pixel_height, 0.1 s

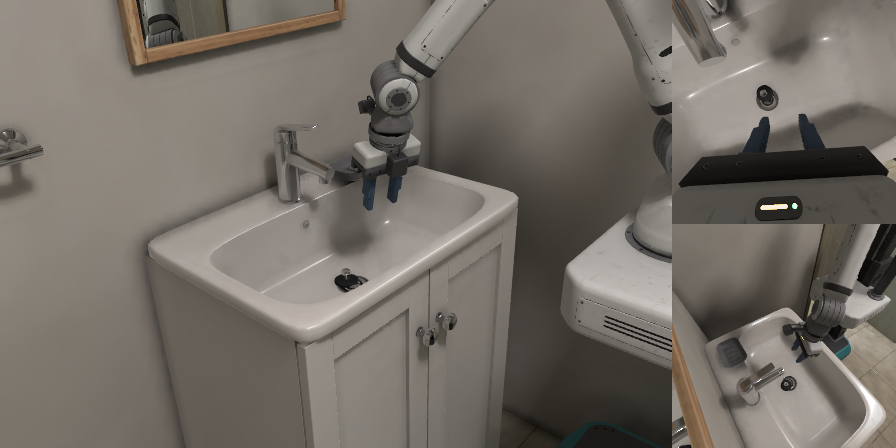R 55 476 1059, -11 97 24, 87 -2 48, 41. Camera 660, -2 44 90, 100 5 0

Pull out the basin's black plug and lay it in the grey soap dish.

R364223134504506503500
